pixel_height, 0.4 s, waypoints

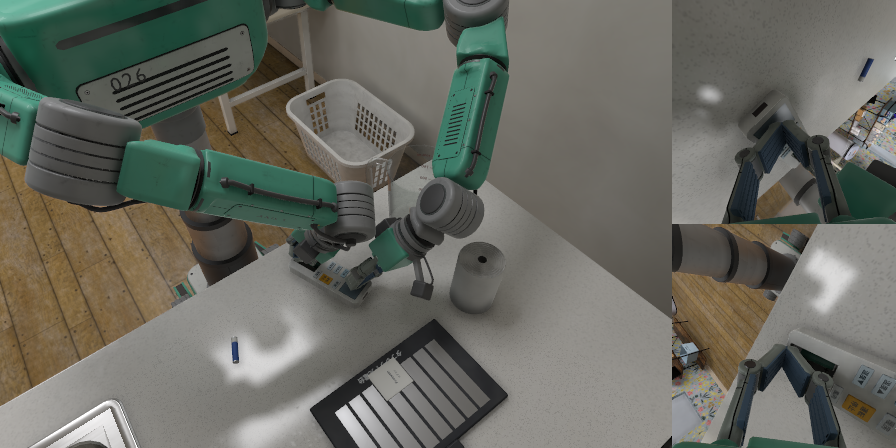R -103 698 516, -45 84 31, 69 54 -47, 0. L -3 695 450, -65 75 -7, -61 -57 -55, 0. Base. Camera 729, -4 77 64, 100 5 0

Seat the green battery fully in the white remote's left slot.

R295249036499500500500 L353283024502500500500 B500500500
